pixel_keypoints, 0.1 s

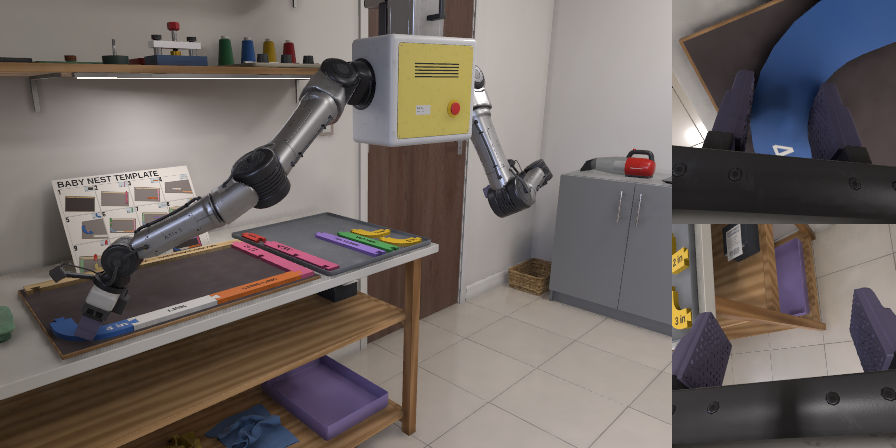R 576 -101 1833, -71 44 55, 68 24 69, 94. L -523 218 1067, -48 87 14, -18 -26 95, 44. Base. Camera 513, -1 -97 -26

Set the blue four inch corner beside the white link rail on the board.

R686433500 L278580501259643497251661505 B500500500
